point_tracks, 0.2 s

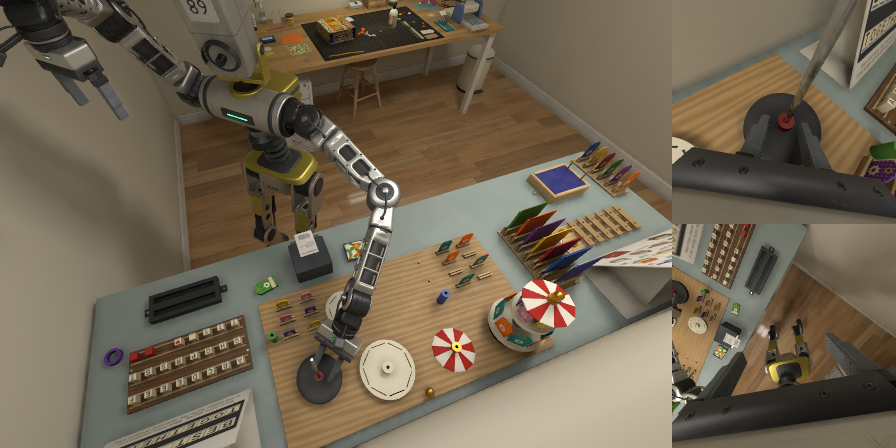R -485 -244 619, 2 58 82, -90 -35 27, 110. L -33 384 791, -41 90 17, -83 -44 34, 40. Base. Camera 921, -2 -58 -82
0: (53.1, 42.1, 0.521)
1: (121.4, 112.2, 0.601)
2: (77.9, 97.0, 0.637)
10: (341.3, 331.0, 0.770)
11: (313.3, 362.2, 0.801)
12: (332.0, 376.2, 0.781)
base: (0.000, 0.000, 0.000)

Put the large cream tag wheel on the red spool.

0: (53.3, 42.0, 0.521)
1: (121.5, 112.1, 0.601)
2: (78.0, 96.9, 0.637)
10: (351.5, 325.9, 0.763)
11: (323.7, 359.3, 0.791)
12: (343.7, 372.2, 0.772)
